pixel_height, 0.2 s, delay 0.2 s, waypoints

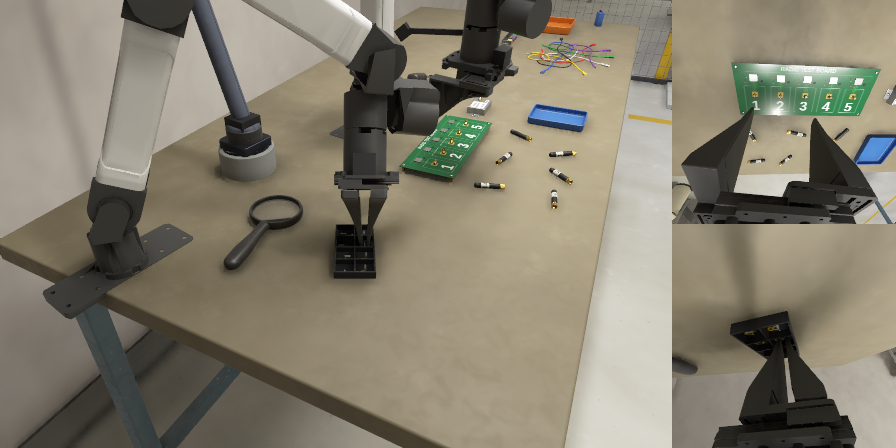R 32 420 567, -2 85 -53, 100 -1 -6, 6. L 188 330 839, 0 100 5, 61 -4 79, 75. Camera 436, -1 57 82, 100 2 0

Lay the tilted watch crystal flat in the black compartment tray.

R363234022501500500500 L446103107500500499500
